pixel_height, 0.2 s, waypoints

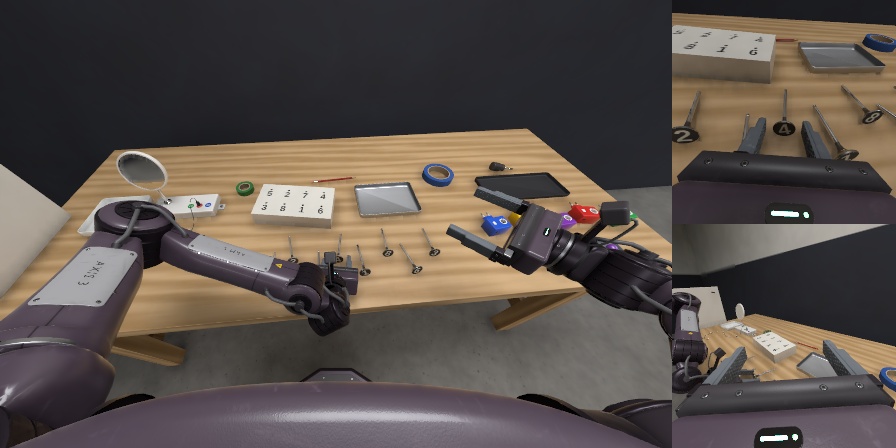R 244 304 277, -74 7 67, 67 -5 74, 110. L 4 550 320, 9 50 86, 99 0 -10, 50. Camera 570, 0 78 63, 100 0 0

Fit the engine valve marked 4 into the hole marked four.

R469210265500500500500 L337258019500500500461
